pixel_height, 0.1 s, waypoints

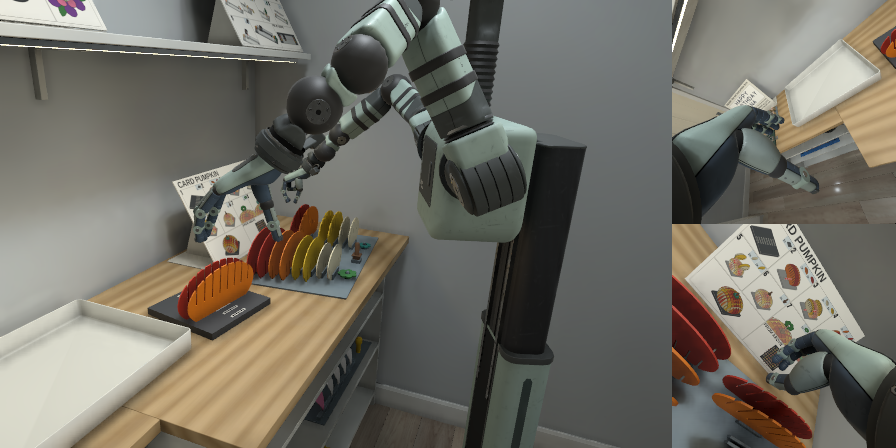R -129 426 1533, -5 100 0, -96 -5 29, 13, tips 12 26 105, 20 52 106, 5 52 105, -8 33 55. L -121 222 615, 0 100 0, 100 0 -2, 81, tips 13 10 103, 18 -89 104, 3 -89 105, -11 -90 102. Base. Camera 607, 1 31 95, 100 -4 0

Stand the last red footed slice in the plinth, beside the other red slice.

R299195176500500500501t500500500i500500500m500500500r500500500 L240232386500500500500 B500500500
